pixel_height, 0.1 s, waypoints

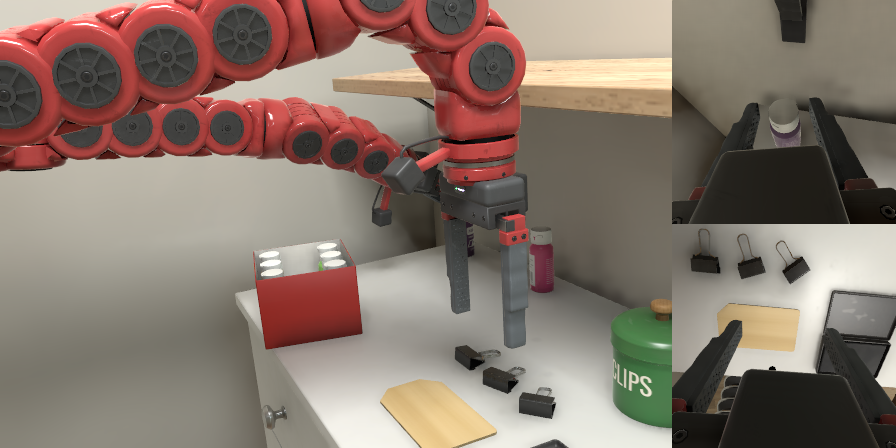R 116 264 570, 0 100 0, 36 0 -93, 80. L 185 285 1066, 67 56 49, 59 0 -81, 48. Camera 376, -3 27 96, 99 11 0

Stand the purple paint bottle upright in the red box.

R485314113500500500500 L461204091500501501474
